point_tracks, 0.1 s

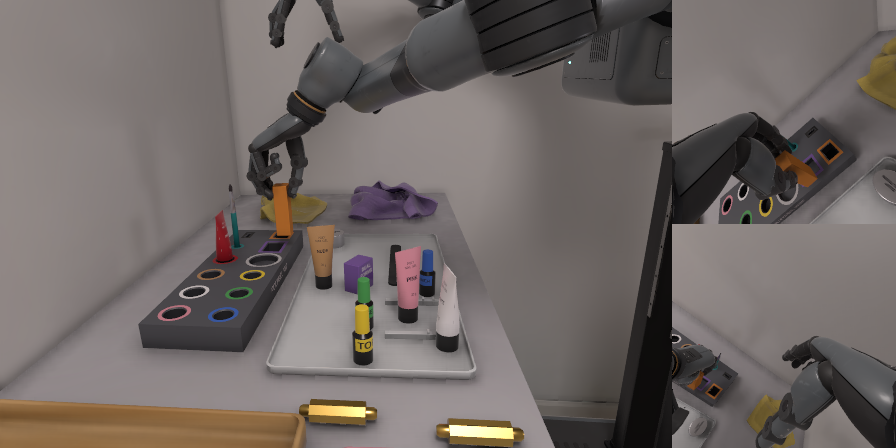R -54 -348 861, 4 95 31, -99 0 14, 96, tips 17 -13 122, 29 106 123, 6 107 125, -18 107 121. L -96 -60 801, 5 95 30, 97 2 -23, 21, tips 17 -28 123, 25 -66 124, 6 -64 125, -14 -42 57. Camera 1108, -4 -95 -31
0: (301.8, -36.1, 0.824)
1: (336.7, 34.5, 0.853)
2: (275.7, 37.9, 0.869)
3: (0.017, -0.013, 0.122)
4: (0.029, 0.106, 0.123)
5: (0.006, 0.107, 0.125)
6: (-0.018, 0.107, 0.121)
10: (273.5, 117.7, 0.765)
11: (291.1, 188.3, 0.797)
12: (268.9, 188.3, 0.806)
13: (0.017, -0.028, 0.123)
14: (0.025, -0.066, 0.124)
15: (0.006, -0.064, 0.125)
16: (-0.014, -0.042, 0.057)

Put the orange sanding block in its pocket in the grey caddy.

0: (301.9, -36.2, 0.824)
1: (336.8, 34.4, 0.853)
2: (275.7, 37.8, 0.869)
10: (272.0, 116.3, 0.807)
11: (284.5, 183.5, 0.840)
12: (271.0, 183.4, 0.846)
13: (0.018, -0.038, 0.121)
14: (0.025, -0.062, 0.123)
15: (0.006, -0.057, 0.123)
16: (-0.013, -0.041, 0.057)
